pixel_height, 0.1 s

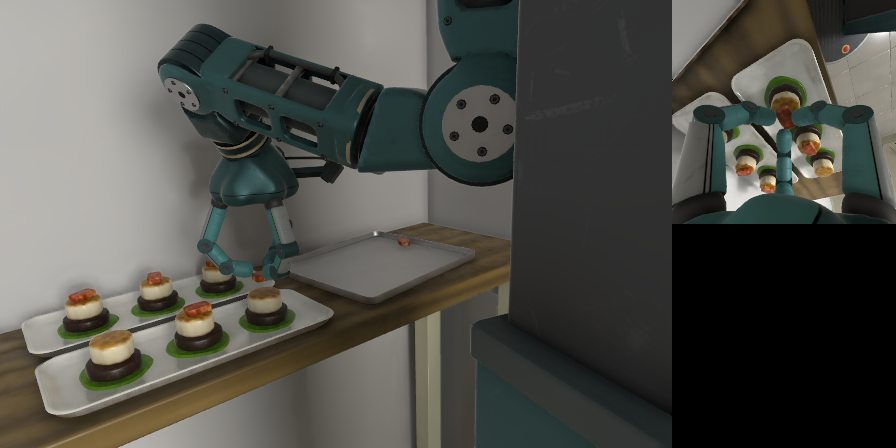R -98 193 548, 0 100 0, -36 0 -93, 21, tips 0 -19 136, 16 9 136, -15 9 136. Base. Camera 255, -1 24 97, 100 5 0

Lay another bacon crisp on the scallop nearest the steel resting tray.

R262284050499502500496t500501499i498498499m501499499 B500500500
